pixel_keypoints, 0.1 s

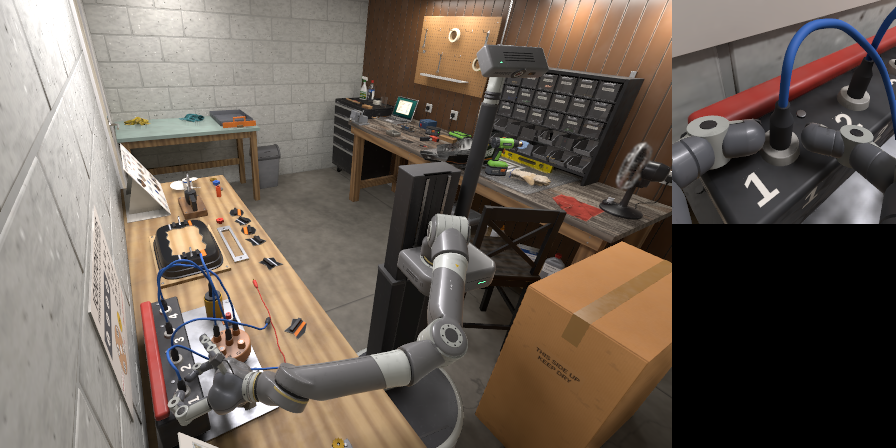R -357 377 807, -95 12 27, 18 -48 86, 25, tips 0 -26 157, 30 116 165, 0 22 160, -30 115 165. Base. Camera 867, 5 -87 -49

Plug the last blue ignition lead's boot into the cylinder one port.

R399746479347763476360733485t500500501i500505496m500500500r500509493 B500500500
